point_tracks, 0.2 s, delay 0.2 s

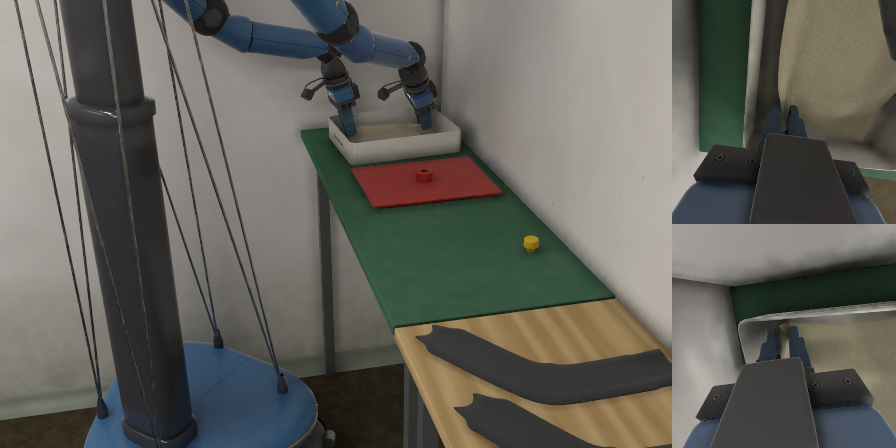R 236 -274 2164, 24 62 75, 31 68 -66, 18. L 35 -247 2119, 24 86 45, 26 39 -88, 12. Base. Camera 744, -3 -90 -44
0: (415.9, 87.0, 2.075)
1: (420.6, 116.3, 2.177)
2: (426.0, 124.8, 2.151)
10: (337.4, 85.7, 2.065)
11: (350.2, 130.3, 2.105)
12: (346.8, 126.9, 2.133)
base: (0.000, 0.000, 0.000)

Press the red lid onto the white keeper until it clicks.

0: (417.1, 79.6, 2.072)
1: (421.2, 111.4, 2.170)
2: (426.2, 119.0, 2.145)
10: (339.7, 79.7, 2.058)
11: (350.6, 125.4, 2.096)
12: (346.8, 121.4, 2.128)
